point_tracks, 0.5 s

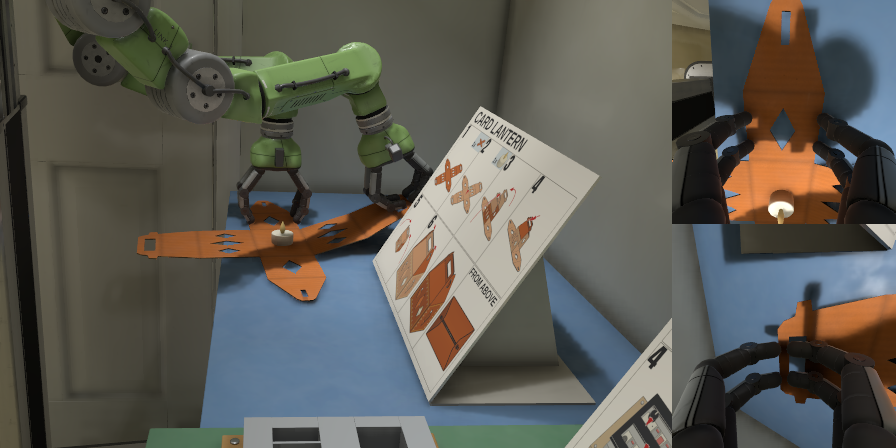R 124 -37 1296, 36 85 39, -90 42 -8, 5, tips 18 -10 131, 18 11 131, -18 11 132, -18 -11 131. L -119 -19 1372, -7 95 31, 97 0 24, 71, tips 19 44 146, 18 -44 146, -18 -43 146, -18 43 146. Base. Camera 436, 6 -95 -31
0: (382.2, 141.9, 1.249)
1: (411.3, 199.4, 1.297)
2: (398.6, 205.3, 1.295)
3: (0.018, -0.010, 0.131)
4: (0.018, 0.011, 0.131)
5: (-0.018, 0.011, 0.132)
6: (-0.018, -0.011, 0.131)
10: (274.8, 150.4, 1.335)
11: (295.7, 213.1, 1.383)
12: (247.3, 213.0, 1.361)
13: (0.019, 0.044, 0.146)
14: (0.018, -0.044, 0.146)
15: (-0.018, -0.043, 0.146)
16: (-0.018, 0.043, 0.146)
base: (0.000, 0.000, 0.000)

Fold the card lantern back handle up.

0: (338.4, 121.0, 1.219)
1: (387.6, 165.7, 1.266)
2: (379.2, 173.8, 1.267)
3: (0.018, -0.002, 0.124)
4: (0.018, -0.005, 0.121)
5: (-0.018, -0.005, 0.121)
6: (-0.018, 0.006, 0.120)
10: (273.2, 154.2, 1.336)
11: (291.2, 216.3, 1.383)
12: (250.9, 217.0, 1.365)
13: (0.018, 0.043, 0.146)
14: (0.018, -0.036, 0.146)
15: (-0.018, -0.042, 0.147)
16: (-0.018, 0.044, 0.146)
